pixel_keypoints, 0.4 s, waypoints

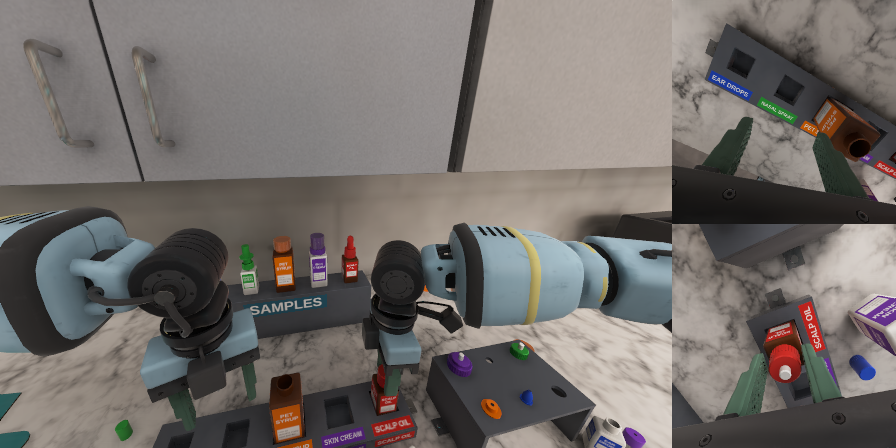R 89 262 391, 0 94 34, 7 34 -94, 37. L -156 242 305, 0 94 35, 88 -16 44, 64. Base. Camera 474, 0 -94 -34

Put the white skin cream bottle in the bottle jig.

R555640497544696508555751485 L368662501
